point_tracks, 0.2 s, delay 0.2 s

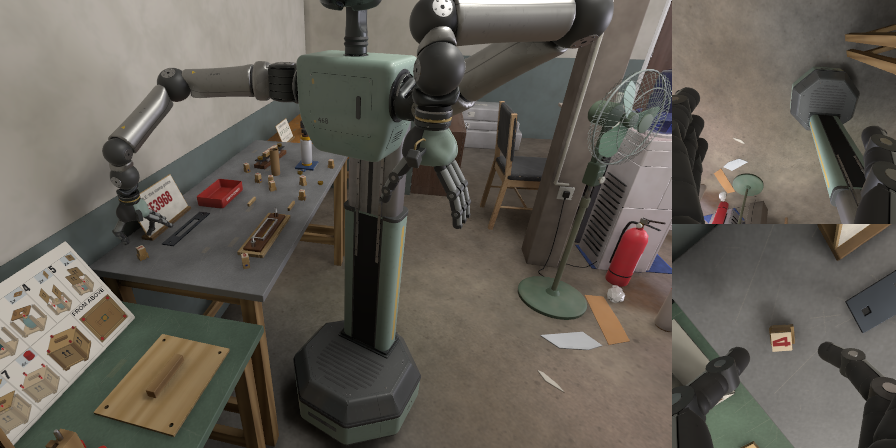R -654 39 1272, -16 77 62, 68 -38 63, 56, tips 0 -38 144, 23 102 129, 0 36 146, -23 102 129. L 159 -36 711, 0 87 49, -84 -27 48, 126, tips 0 76 145, 23 -74 147, 0 -74 147, -23 -74 147. Base. Camera 757, 0 -87 -50
0: (130.5, 206.0, 1.197)
1: (125.0, 239.5, 1.248)
2: (148.2, 230.3, 1.296)
3: (0.000, -0.038, 0.144)
4: (0.023, 0.102, 0.129)
5: (0.000, 0.036, 0.146)
6: (-0.023, 0.102, 0.129)
10: (429.2, 140.1, 0.651)
11: (385.7, 194.4, 0.745)
12: (460.7, 213.8, 0.676)
13: (0.000, 0.076, 0.145)
14: (0.023, -0.074, 0.147)
15: (0.000, -0.074, 0.147)
16: (-0.023, -0.074, 0.147)
base: (0.000, 0.000, 0.000)

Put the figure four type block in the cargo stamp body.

0: (126.6, 203.9, 1.214)
1: (124.4, 240.7, 1.251)
2: (147.7, 231.6, 1.300)
3: (0.000, -0.038, 0.145)
6: (-0.023, 0.102, 0.130)
10: (428.7, 141.2, 0.650)
11: (385.2, 195.4, 0.744)
12: (460.4, 215.0, 0.675)
